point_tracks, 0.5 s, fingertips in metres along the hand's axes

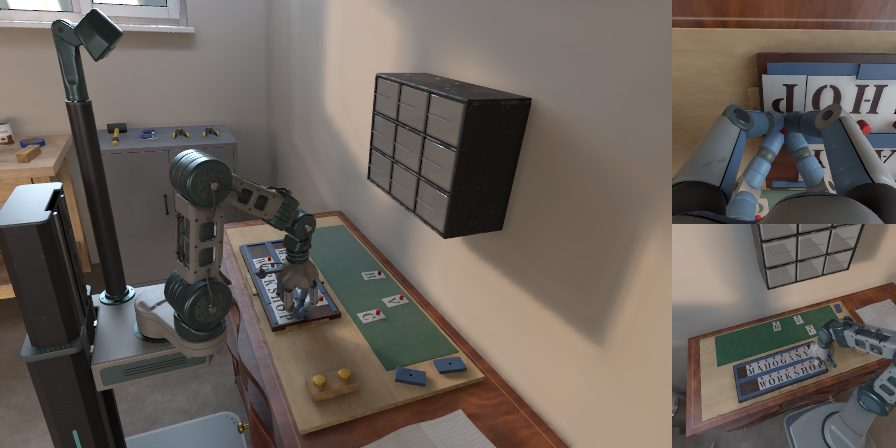R -105 231 1191, -4 90 43, 39 -39 84, 7, tips 0 -13 157, 13 0 157, 0 13 158, -13 0 157. Base. Camera 775, 4 -90 -43
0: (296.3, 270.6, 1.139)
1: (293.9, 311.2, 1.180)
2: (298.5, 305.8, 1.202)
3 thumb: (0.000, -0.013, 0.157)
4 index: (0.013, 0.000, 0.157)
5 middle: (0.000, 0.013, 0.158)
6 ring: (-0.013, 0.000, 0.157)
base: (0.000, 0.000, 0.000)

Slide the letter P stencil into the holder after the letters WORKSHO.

0: (293.4, 264.3, 1.169)
1: (291.3, 303.5, 1.212)
2: (294.7, 299.7, 1.229)
3 thumb: (0.000, -0.005, 0.154)
4 index: (0.003, 0.000, 0.151)
5 middle: (0.000, -0.001, 0.151)
6 ring: (-0.002, 0.000, 0.151)
